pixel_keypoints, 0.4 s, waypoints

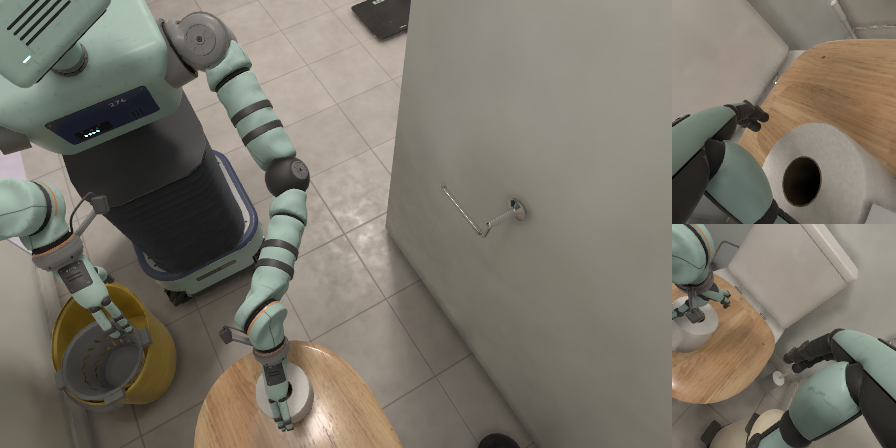R -357 130 706, 4 48 88, 48 76 -44, 81, tips 13 -10 103, 18 89 104, 3 90 105. L -111 329 861, 5 47 88, -24 -85 47, 81, tips 13 31 89, 18 -110 90, 3 -111 91. Camera 1023, -5 -48 -88

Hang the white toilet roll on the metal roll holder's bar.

R240577500 L435732534441710529449785530t500500500
